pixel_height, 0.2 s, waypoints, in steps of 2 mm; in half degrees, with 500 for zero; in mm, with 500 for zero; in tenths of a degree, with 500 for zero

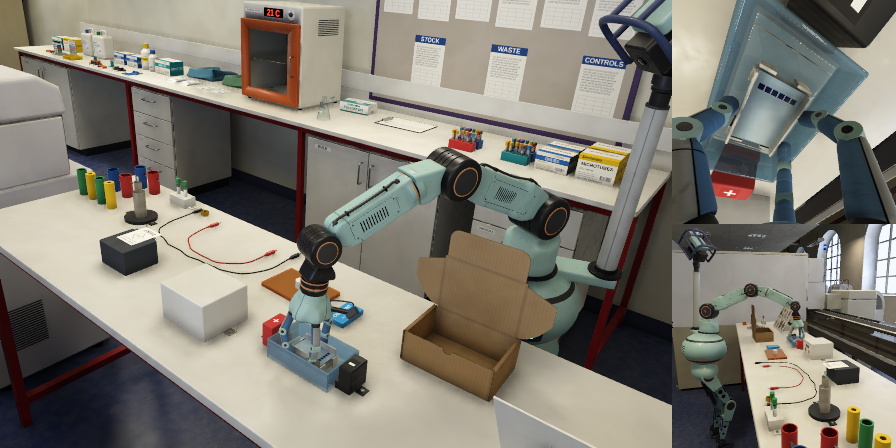R -26 753 985, -8 99 -7, -63 -11 -77, 64, tips 0 -64 147, 23 14 148, -25 15 148. Base. Camera 1697, 2 41 91, 100 -5 0

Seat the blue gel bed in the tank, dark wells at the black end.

R305345478500500500512t500490498i502506501m499503501 B500500500
